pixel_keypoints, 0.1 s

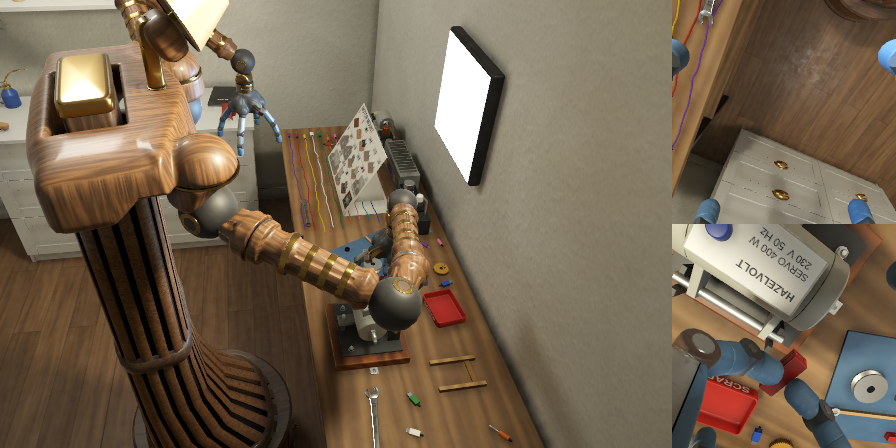R 152 163 1635, -9 77 64, 2 -64 77, 9, tips 0 -15 163, 115 0 177, 0 14 163, -116 0 177. L -317 -324 1992, -2 77 64, -16 63 -76, 195, tips 0 110 179, 110 0 179, 0 -110 179, -110 0 179. Base. Camera 2166, 2 -77 -64

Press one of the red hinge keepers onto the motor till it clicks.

R555544507549591508549584504t500507495i500500500m500490492r500500500 L410322500405390500421345500 B500500500
